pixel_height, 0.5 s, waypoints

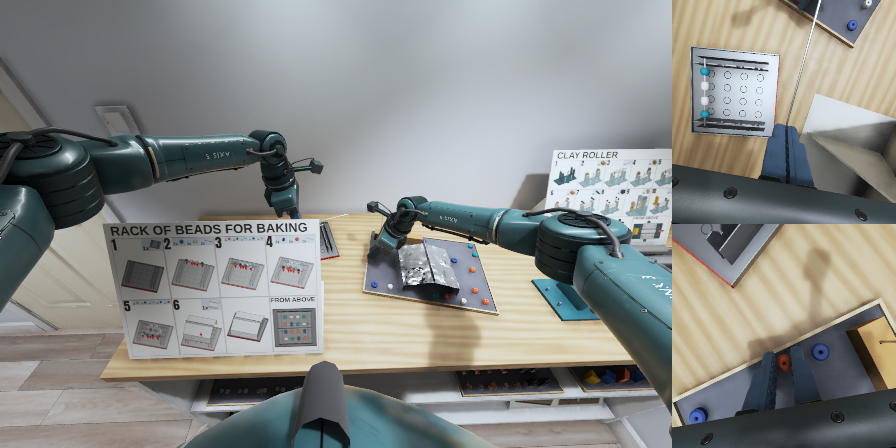R 113 548 501, -35 92 17, 42 -1 91, 16. L -94 402 465, 21 98 3, 11 0 -99, 1. Base. Camera 572, 0 65 76, 100 0 0

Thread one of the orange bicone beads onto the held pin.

R370242066487513515497 L298222170500500500499 B500500500
